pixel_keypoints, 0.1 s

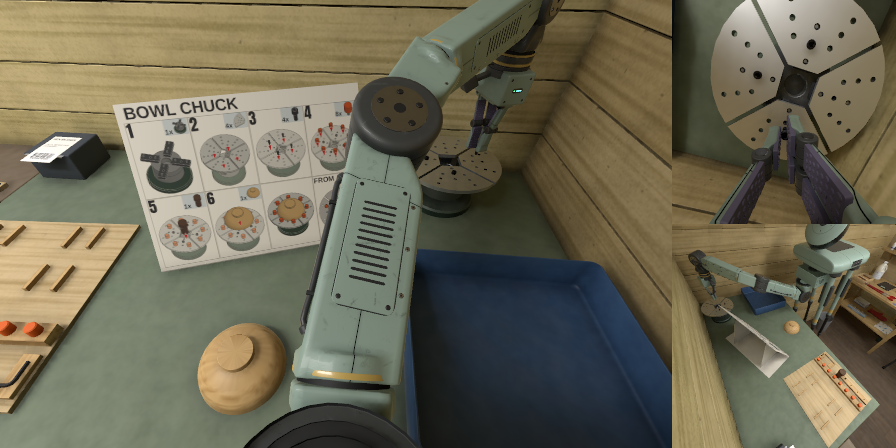R 301 -171 635, 0 71 71, -20 -69 69, 6. Base. Head -2 45. Camera 1331, 0 -71 -71

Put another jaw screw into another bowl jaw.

R665288501645381505640374498 B500500500 E499500
